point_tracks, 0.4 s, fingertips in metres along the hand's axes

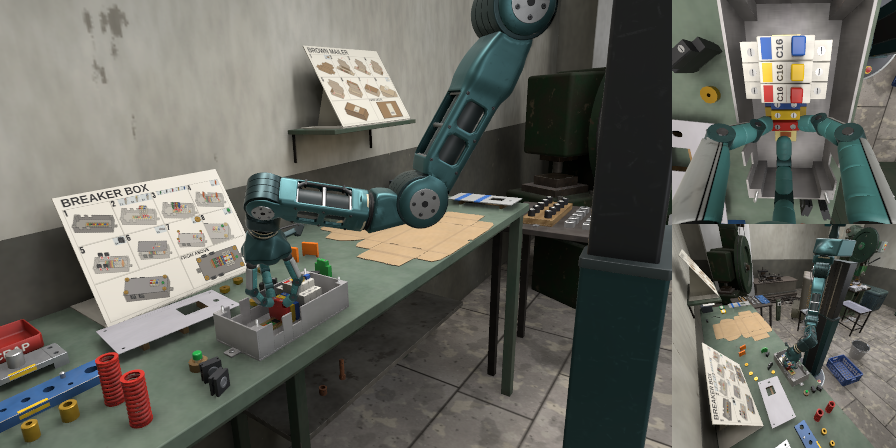R -124 151 887, 9 94 33, 35 29 -89, 23, tips 0 -23 153, 23 13 152, -9 5 147. Base. Camera 433, -6 -96 -27
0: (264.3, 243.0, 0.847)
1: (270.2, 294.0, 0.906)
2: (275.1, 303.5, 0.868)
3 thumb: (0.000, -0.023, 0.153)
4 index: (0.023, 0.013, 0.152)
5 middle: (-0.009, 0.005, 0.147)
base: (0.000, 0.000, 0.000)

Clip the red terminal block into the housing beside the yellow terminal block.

0: (265.0, 247.6, 0.849)
1: (271.8, 299.9, 0.901)
2: (275.1, 306.2, 0.876)
3 thumb: (0.000, -0.012, 0.148)
4 index: (0.007, 0.008, 0.147)
